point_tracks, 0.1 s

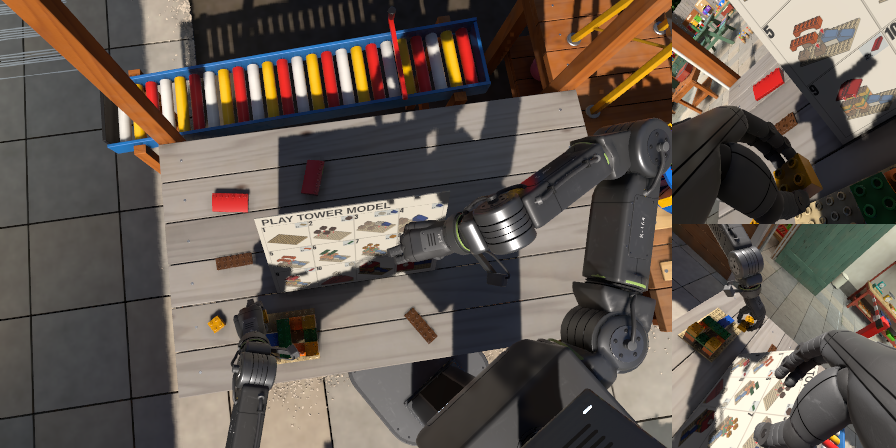R 141 54 789, -1 17 99, -99 13 -4, 42, tips 13 12 104, 20 67 106, 6 66 105, -8 34 55, -18 33 50. L -180 222 1047, -3 17 99, 31 94 -15, 27, tips 13 -19 104, 20 -58 106, 6 -58 105, -8 -34 48, -18 -34 44. Base. Camera 1933, 1 -17 -98
0: (428.5, 245.0, 0.671)
1: (430.6, 250.9, 0.790)
2: (396.4, 255.4, 0.788)
3: (0.013, 0.012, 0.104)
4: (0.020, 0.067, 0.106)
5: (0.006, 0.066, 0.105)
6: (-0.008, 0.034, 0.055)
7: (-0.018, 0.033, 0.050)
10: (251.2, 318.9, 0.929)
11: (262.0, 326.0, 1.043)
12: (256.4, 307.0, 1.051)
13: (0.013, -0.019, 0.104)
14: (0.020, -0.058, 0.106)
15: (0.006, -0.058, 0.105)
16: (-0.008, -0.034, 0.048)
17: (-0.018, -0.034, 0.044)
base: (0.000, 0.000, 0.000)

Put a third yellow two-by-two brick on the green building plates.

0: (428.5, 245.0, 0.671)
1: (430.6, 250.9, 0.790)
2: (396.5, 255.4, 0.788)
5: (0.006, 0.067, 0.105)
10: (269.4, 327.1, 0.923)
11: (276.8, 331.0, 1.038)
12: (274.9, 317.4, 1.044)
13: (0.014, -0.036, 0.099)
14: (0.019, -0.048, 0.103)
15: (0.005, -0.051, 0.102)
16: (-0.009, -0.035, 0.047)
17: (-0.018, -0.035, 0.043)
